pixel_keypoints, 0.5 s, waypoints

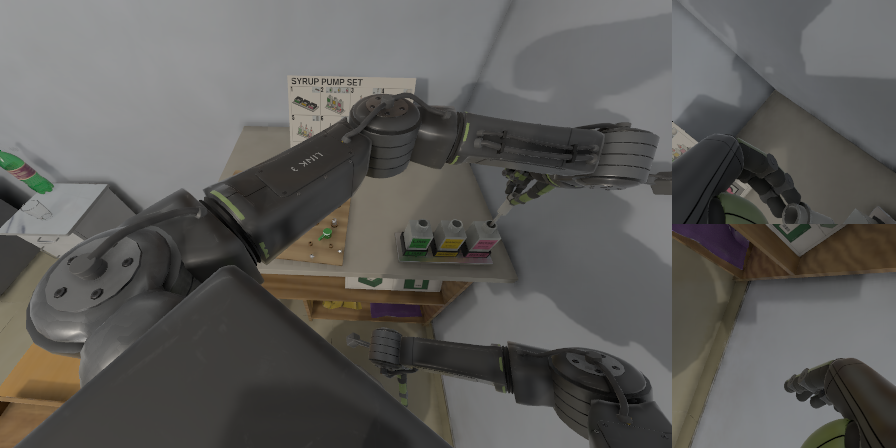R 195 399 622, 23 95 23, 59 -32 74, 96, tips 15 -12 123, 21 106 124, 4 106 125, -13 107 122, -28 104 102. L 388 -63 533, -5 51 86, -30 81 -50, 13, tips 15 -33 125, 23 -62 125, 6 -61 126, -10 -43 56, -22 -42 51. Base. Head 37 53. Camera 1423, 0 -60 -80

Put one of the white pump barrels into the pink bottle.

R568675500567763500583708500t500500500i500500500r500500500 L704424587665482578665472564t501487496i500506498m500510495r500500500l500500500 B500500500
